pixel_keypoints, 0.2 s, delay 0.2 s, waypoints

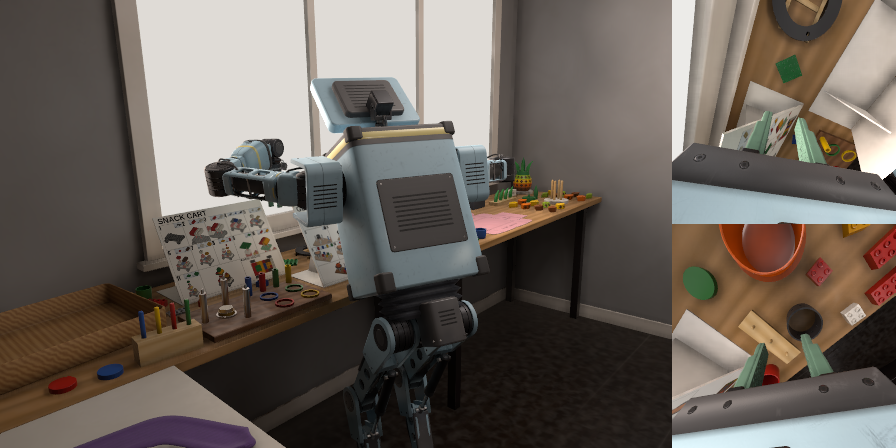R 339 -2 2034, 4 97 22, 99 -8 15, 47. L -228 -75 1886, 4 97 22, 81 10 -58, 33. Base. Camera 584, -4 -97 -22

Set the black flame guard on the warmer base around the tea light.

R582454499574499499590497499 L437421499444469499434468500 B516484489
